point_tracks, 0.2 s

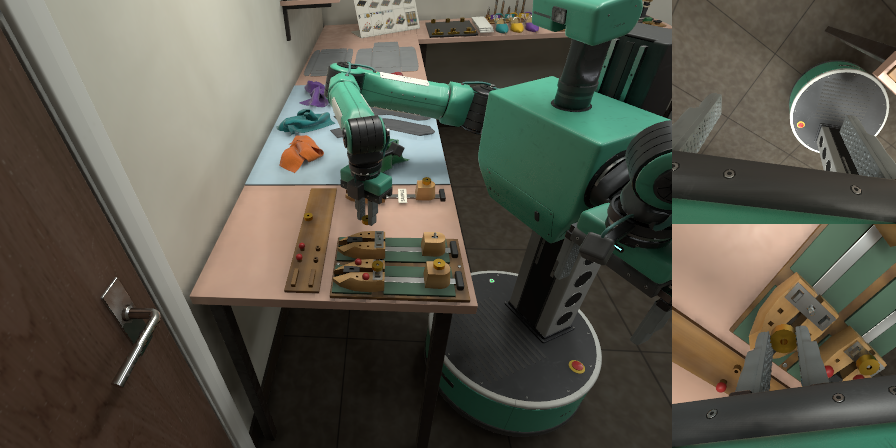R 72 -17 917, 7 77 63, 73 39 -56, 22. L 354 101 526, 7 77 63, -37 -56 74, 110. Base. Camera 1492, -7 -78 -63
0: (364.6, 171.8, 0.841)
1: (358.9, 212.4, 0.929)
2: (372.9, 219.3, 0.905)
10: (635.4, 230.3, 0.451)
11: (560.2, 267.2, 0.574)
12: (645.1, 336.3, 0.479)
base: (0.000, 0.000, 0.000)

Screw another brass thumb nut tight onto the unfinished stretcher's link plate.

0: (370.5, 174.2, 0.836)
1: (367.2, 217.1, 0.916)
2: (375.1, 219.3, 0.907)
10: (635.5, 230.1, 0.451)
11: (560.3, 267.2, 0.574)
12: (645.2, 336.1, 0.478)
